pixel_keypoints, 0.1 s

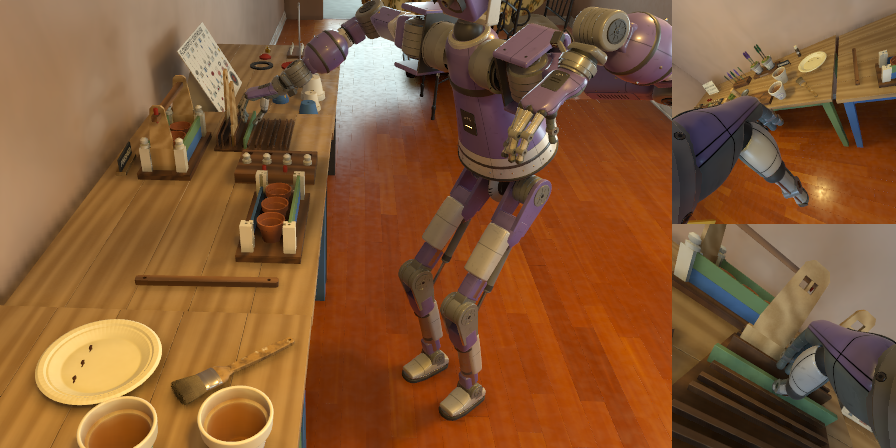R -280 -341 2059, -32 80 51, -95 -28 -15, 17, tips 15 31 125, 21 63 125, 4 63 125, -12 63 121. L 351 -142 1131, -1 85 53, 83 -29 48, 96, tips 15 12 123, 21 -106 124, 4 -106 125, -13 -107 122. Base. Camera 1663, 1 -85 -53

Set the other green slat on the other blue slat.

R424293500421347500408340500t500500500i500500500m500500500r500500500 L705284500 B500500500
